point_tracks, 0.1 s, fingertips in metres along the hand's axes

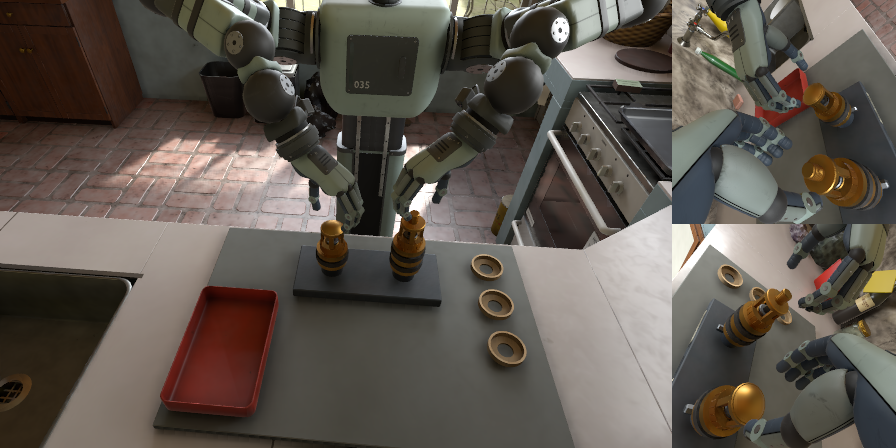R -4 -20 657, -1 73 69, 86 35 -36, 51, tips 13 8 104, 18 71 105, 3 72 105, -10 72 102. L 129 -35 631, -2 73 69, 94 -23 27, 48, tips 13 -11 105, 18 -70 105, 4 -72 105, -10 -72 102. Base. Camera 610, 1 -73 -69
0: (333.5, 146.4, 0.575)
1: (313.9, 203.0, 0.670)
2: (352.4, 218.3, 0.644)
3 thumb: (0.013, 0.008, 0.104)
4 index: (0.018, 0.071, 0.105)
5 middle: (0.003, 0.072, 0.105)
6 ring: (-0.010, 0.072, 0.102)
10: (433.2, 131.5, 0.548)
11: (438.4, 195.6, 0.640)
12: (399.3, 205.3, 0.621)
13 thumb: (0.013, -0.011, 0.105)
14 index: (0.018, -0.070, 0.105)
15 middle: (0.004, -0.072, 0.105)
16 ring: (-0.010, -0.072, 0.102)
base: (0.000, 0.000, 0.000)

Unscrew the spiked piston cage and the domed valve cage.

0: (333.6, 146.2, 0.575)
1: (313.8, 202.8, 0.670)
2: (352.6, 218.2, 0.644)
3 thumb: (0.013, 0.007, 0.104)
10: (433.3, 131.3, 0.548)
11: (439.5, 195.2, 0.640)
12: (398.3, 205.3, 0.621)
13 thumb: (0.013, -0.007, 0.105)
14 index: (0.018, -0.071, 0.105)
15 middle: (0.003, -0.072, 0.105)
